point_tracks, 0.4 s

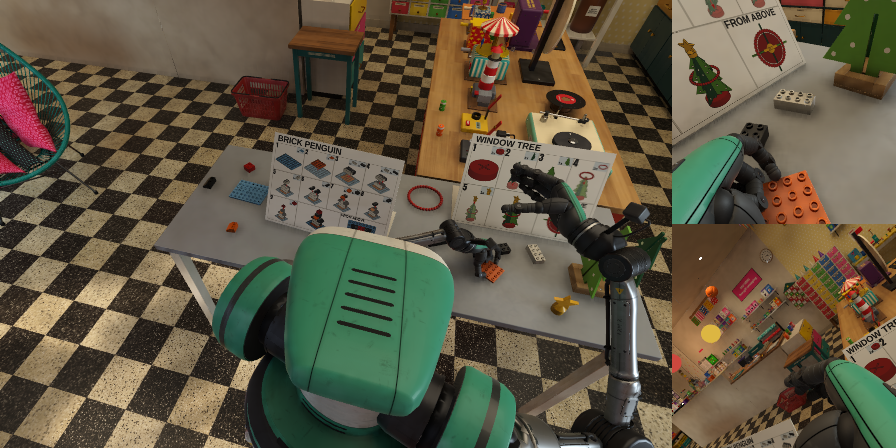R 356 -72 713, -89 -27 37, 44 -73 52, 96, tips 15 -12 123, 21 106 124, 4 106 125, -13 107 122, -28 104 102. L 476 141 1101, 35 85 39, -73 51 -45, 35, tips 16 -12 113, 16 -81 113, 6 -43 68, -10 -41 60, -20 -37 56. Base. Camera 929, 1 -66 -75
0: (581.1, 202.1, 0.669)
1: (507.0, 207.7, 0.683)
2: (517.6, 168.3, 0.743)
3: (0.015, -0.012, 0.123)
4: (0.021, 0.106, 0.124)
5: (0.004, 0.106, 0.125)
6: (-0.013, 0.107, 0.122)
7: (-0.028, 0.104, 0.102)
10: (481.8, 236.2, 1.054)
11: (484.3, 273.7, 1.089)
12: (493.9, 263.7, 1.113)
13: (0.016, -0.012, 0.113)
14: (0.016, -0.081, 0.113)
15: (0.006, -0.043, 0.068)
16: (-0.010, -0.041, 0.060)
17: (-0.020, -0.037, 0.056)
base: (0.000, 0.000, 0.000)

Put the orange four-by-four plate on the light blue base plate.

0: (581.2, 202.1, 0.669)
1: (507.1, 207.6, 0.683)
2: (517.7, 168.2, 0.743)
10: (482.4, 219.4, 0.996)
11: (487.8, 257.6, 1.036)
12: (494.2, 249.6, 1.055)
13: (0.016, -0.019, 0.111)
14: (0.017, -0.074, 0.112)
17: (-0.019, -0.037, 0.056)
